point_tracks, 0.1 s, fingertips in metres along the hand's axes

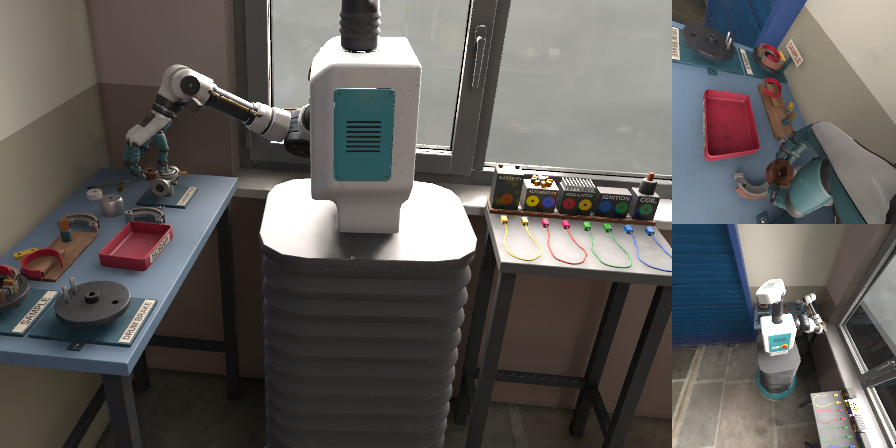R -438 -124 1442, -3 88 48, -78 28 -56, 31, tips 15 24 124, 24 69 125, 6 70 125, -10 42 56, -22 42 51. Base. Camera 727, 4 -88 -47
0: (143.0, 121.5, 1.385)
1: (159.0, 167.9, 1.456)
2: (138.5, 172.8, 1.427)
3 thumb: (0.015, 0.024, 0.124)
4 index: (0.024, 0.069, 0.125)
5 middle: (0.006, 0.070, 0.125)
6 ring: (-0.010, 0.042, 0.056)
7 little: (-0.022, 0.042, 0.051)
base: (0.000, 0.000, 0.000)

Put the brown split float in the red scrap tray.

0: (136.9, 139.5, 1.342)
1: (150.5, 187.2, 1.409)
2: (135.8, 191.2, 1.388)
3 thumb: (0.016, 0.035, 0.121)
4 index: (0.023, 0.063, 0.123)
5 middle: (0.006, 0.064, 0.123)
6 ring: (-0.011, 0.042, 0.057)
